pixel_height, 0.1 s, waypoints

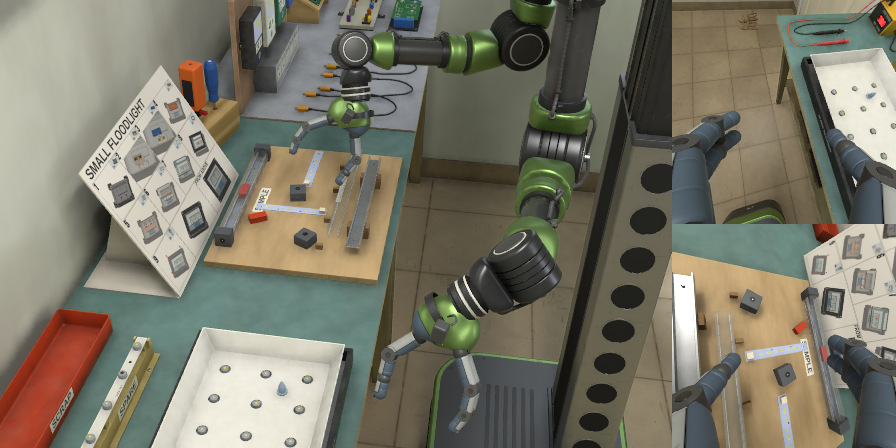R -40 930 1452, -57 73 -38, -82 -52 24, 95, tips 0 -57 146, 12 55 147, -12 55 147. L 110 880 768, -32 79 -52, -89 -6 45, 95, tips 0 57 146, 12 -55 147, -12 -55 147. Base. Camera 1062, 0 60 80, 100 0 0

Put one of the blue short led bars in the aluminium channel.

R311167122517475505488t500508500i500492500m500492500 L405390189481519493488t500492500i500508500m500508500 B500500500
